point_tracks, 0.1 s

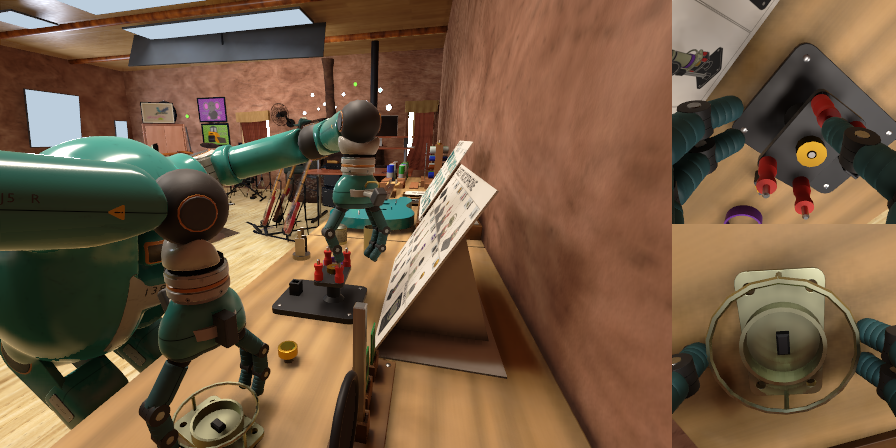R -137 210 367, 1 96 26, 56 -22 80, 89, tips 0 -55 146, 12 51 147, -12 51 146. L 36 54 605, -1 97 23, -93 7 -37, 48, tips 0 33 145, 12 -33 147, -12 -33 147. Base. Camera 328, -1 -97 -26
0: (202.2, 313.6, 0.336)
1: (168.0, 444.3, 0.324)
2: (251.4, 378.4, 0.411)
3: (0.000, -0.055, 0.146)
4: (0.012, 0.051, 0.147)
5: (-0.012, 0.051, 0.146)
10: (356.3, 188.0, 0.577)
11: (337.6, 253.9, 0.592)
12: (370.6, 249.9, 0.618)
13: (0.000, 0.033, 0.145)
14: (0.012, -0.033, 0.147)
15: (-0.012, -0.033, 0.147)
base: (0.000, 0.000, 0.000)

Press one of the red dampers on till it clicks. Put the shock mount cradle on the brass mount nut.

0: (204.7, 315.1, 0.335)
1: (177.2, 440.6, 0.329)
2: (248.9, 383.3, 0.404)
3: (0.000, -0.045, 0.146)
4: (0.012, 0.044, 0.147)
5: (-0.012, 0.043, 0.147)
10: (355.9, 198.3, 0.580)
11: (336.5, 263.9, 0.596)
12: (373.3, 257.8, 0.625)
13: (0.000, 0.041, 0.148)
